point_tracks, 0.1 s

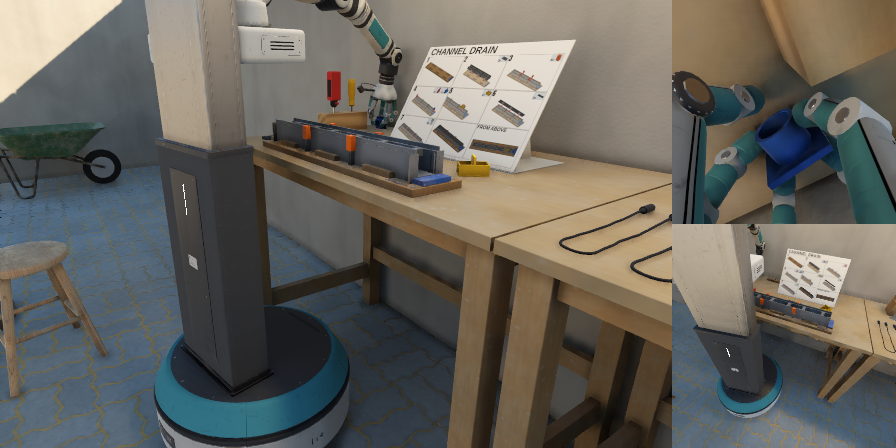R 177 -421 1805, -13 88 46, 71 -25 66, 50, tips 0 -35 146, 21 -5 149, 19 26 147, -19 26 147, -22 -7 150. Base. Camera 1100, -1 -94 -34
0: (383.6, 89.9, 1.749)
1: (372.7, 120.6, 1.781)
2: (383.7, 119.0, 1.828)
3: (0.000, -0.035, 0.146)
4: (0.021, -0.005, 0.149)
5: (0.019, 0.026, 0.147)
6: (-0.019, 0.026, 0.147)
7: (-0.022, -0.007, 0.150)
base: (0.000, 0.000, 0.000)

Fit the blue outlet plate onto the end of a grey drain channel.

0: (383.8, 88.1, 1.746)
1: (372.8, 118.8, 1.778)
2: (383.9, 117.2, 1.825)
3: (0.000, -0.035, 0.147)
4: (0.013, -0.004, 0.146)
5: (0.019, 0.027, 0.147)
7: (-0.014, -0.006, 0.147)
